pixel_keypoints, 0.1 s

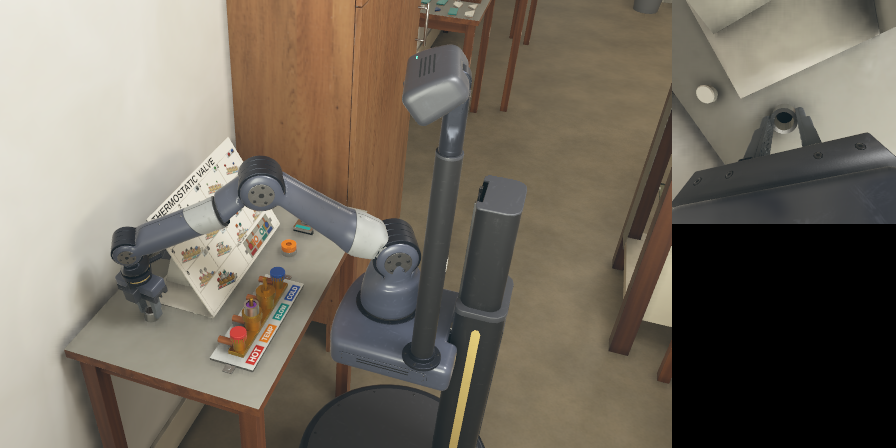R -455 211 1709, 4 72 69, 89 28 -35, 34. Base. Camera 1218, 3 -81 -59

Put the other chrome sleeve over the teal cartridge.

R303576499307620498323629500 B500500500
